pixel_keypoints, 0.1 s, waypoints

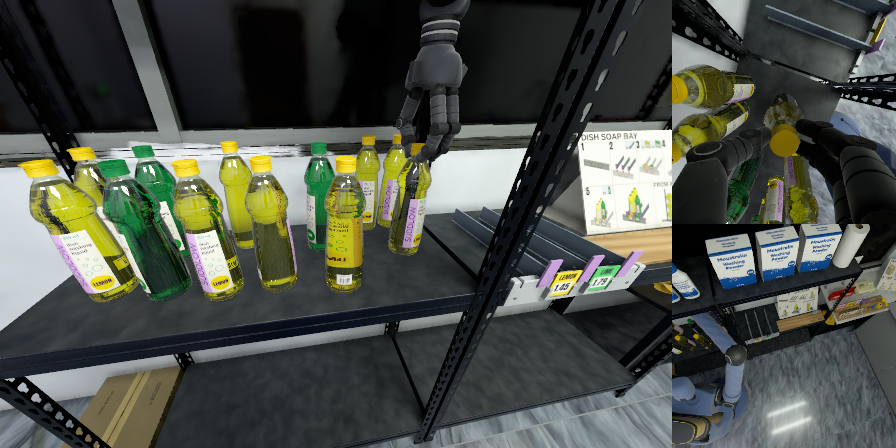R 178 -158 479, 0 88 48, 40 44 -80, 28, tips 0 -26 176, 15 24 178, -15 24 178. Base. Head 14 29. Camera 348, 0 -88 -48

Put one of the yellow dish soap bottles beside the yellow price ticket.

R593289499575386494589391504t500501499i500500499m500500499 B500501500
